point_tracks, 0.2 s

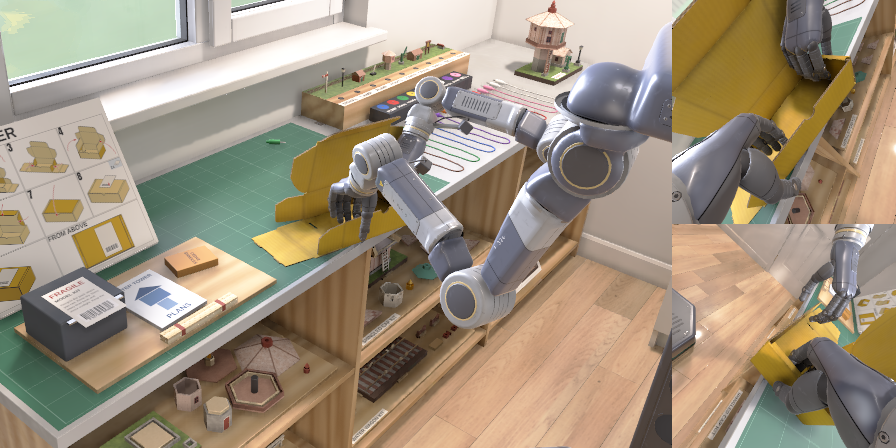R 147 -56 1675, -7 86 50, -55 38 -74, 2, tips 19 43 122, 21 63 125, 4 58 124, -12 54 121, -27 56 109. L 45 3 1516, -5 86 50, 27 50 -82, 47, tips 15 -16 124, 21 -78 125, 4 -78 125, -12 -79 122, -28 -81 109. Base. Camera 1572, 6 -86 -50
0: (407.7, 148.1, 1.615)
1: (403.7, 195.9, 1.683)
2: (398.8, 199.5, 1.667)
3: (0.019, 0.043, 0.122)
4: (0.021, 0.063, 0.125)
5: (0.004, 0.058, 0.124)
6: (-0.012, 0.054, 0.121)
7: (-0.027, 0.056, 0.109)
10: (361.6, 170.9, 1.455)
11: (362.3, 233.3, 1.488)
12: (352.4, 216.5, 1.543)
13: (0.015, -0.016, 0.124)
14: (0.021, -0.078, 0.125)
15: (0.004, -0.078, 0.125)
16: (-0.012, -0.079, 0.122)
17: (-0.028, -0.081, 0.109)
base: (0.000, 0.000, 0.000)

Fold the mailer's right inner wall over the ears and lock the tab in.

0: (407.2, 149.4, 1.617)
1: (403.2, 197.2, 1.684)
2: (398.8, 200.5, 1.670)
3: (0.018, 0.070, 0.107)
4: (0.020, 0.045, 0.119)
5: (0.004, 0.048, 0.120)
6: (-0.012, 0.052, 0.120)
7: (-0.028, 0.056, 0.108)
10: (368.9, 174.3, 1.450)
11: (370.1, 236.8, 1.483)
12: (357.8, 220.0, 1.537)
15: (0.004, -0.079, 0.125)
16: (-0.012, -0.078, 0.122)
